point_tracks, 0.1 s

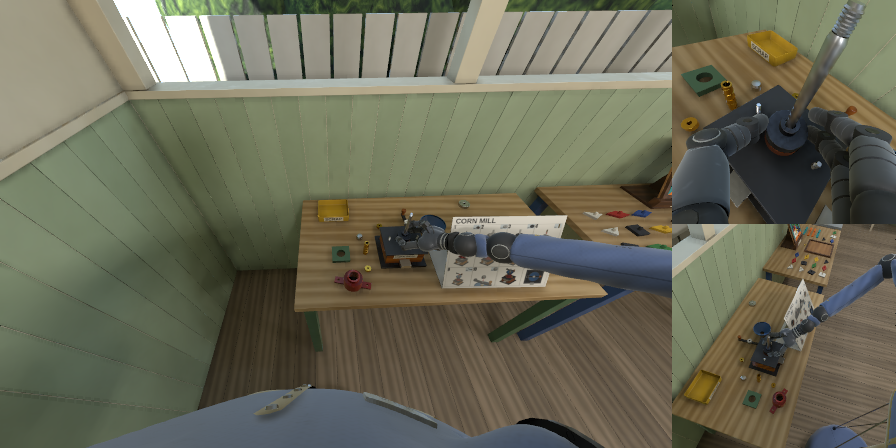R 287 45 939, -49 -8 87, 71 -61 34, 50, tips 0 -32 177, 15 41 178, -15 40 185. Base. Camera 1614, -1 -68 -74
0: (427.7, 237.6, 0.835)
1: (398.4, 239.1, 0.927)
2: (408.5, 228.6, 0.951)
3: (0.000, -0.032, 0.177)
4: (0.015, 0.041, 0.178)
5: (-0.015, 0.040, 0.185)
base: (0.000, 0.000, 0.000)

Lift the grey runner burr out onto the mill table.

0: (428.8, 235.5, 0.826)
1: (400.1, 236.1, 0.921)
2: (408.2, 227.8, 0.940)
3: (0.000, -0.020, 0.175)
4: (0.015, 0.042, 0.178)
5: (-0.015, 0.025, 0.183)
